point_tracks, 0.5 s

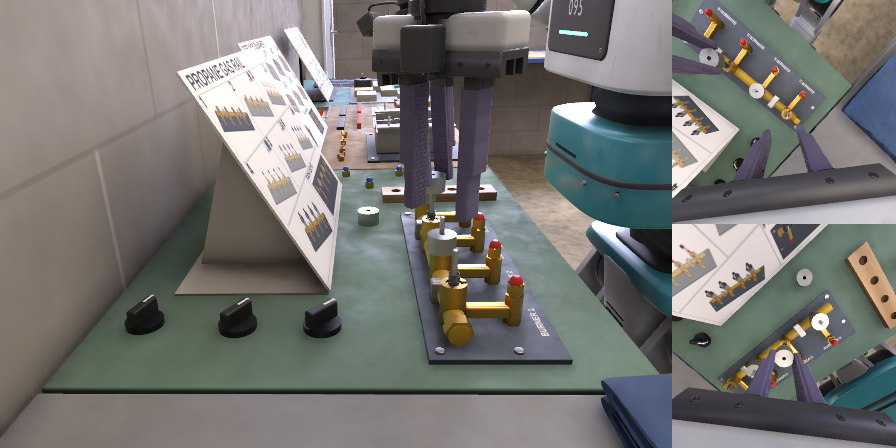R 127 -66 683, 11 95 28, 77 -26 58, 31. L 100 -23 502, 4 93 37, 72 23 -66, 47. Base. Camera 316, -3 -93 -37
0: (426.7, 77.3, 0.649)
1: (419.1, 176.3, 0.668)
2: (444.8, 168.3, 0.698)
10: (444.0, 69.1, 0.457)
11: (470.1, 206.3, 0.480)
12: (410.9, 192.2, 0.524)
base: (0.000, 0.000, 0.000)

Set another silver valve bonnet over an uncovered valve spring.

0: (426.5, 96.7, 0.658)
1: (426.8, 191.0, 0.687)
2: (436.8, 187.6, 0.698)
10: (444.2, 69.2, 0.457)
11: (470.2, 206.4, 0.480)
12: (411.0, 192.2, 0.524)
